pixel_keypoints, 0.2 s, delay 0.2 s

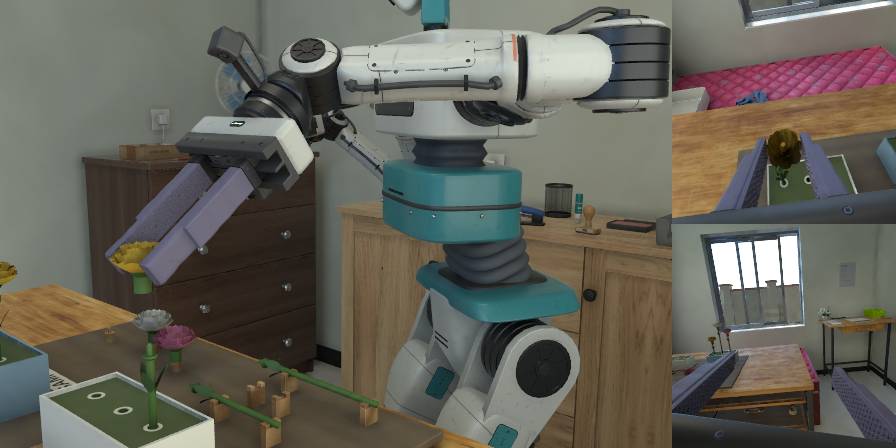R -186 -191 1505, -69 19 -70, -69 11 72, 128. L -163 30 584, -54 70 -47, -73 -12 67, 43. Camera 1139, 0 -99 -17

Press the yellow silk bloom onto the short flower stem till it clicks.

R454359500435357500394377500 L398415476290551471329567475
